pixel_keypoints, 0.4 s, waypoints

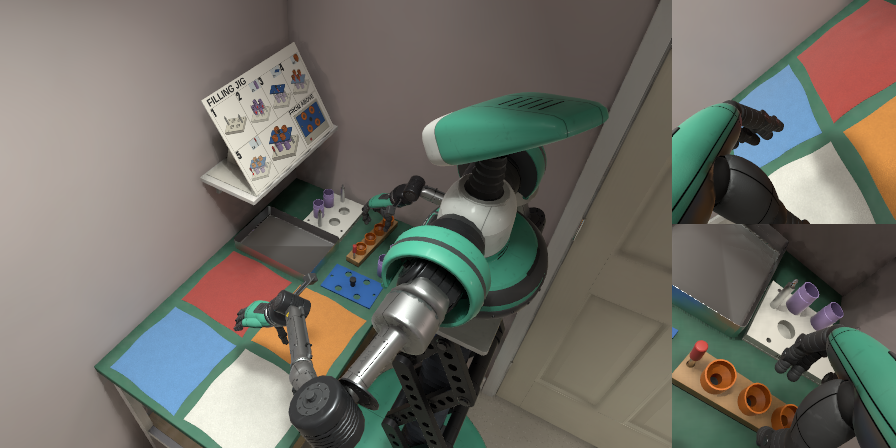R 134 0 1634, -2 72 69, -81 -41 41, 52, tips 15 13 124, 23 80 125, 6 80 126, -10 40 66, -21 39 60. L -178 268 1250, -1 71 70, 86 36 -36, 96, tips 15 12 123, 21 -106 124, 4 -106 125, -13 -107 122, -28 -104 102. Base. Camera 1273, 1 -71 -70

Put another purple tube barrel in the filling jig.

R559476482567524481545509484t500500500i500500500m500500500r500500499l500500499 L425614500 B500500500
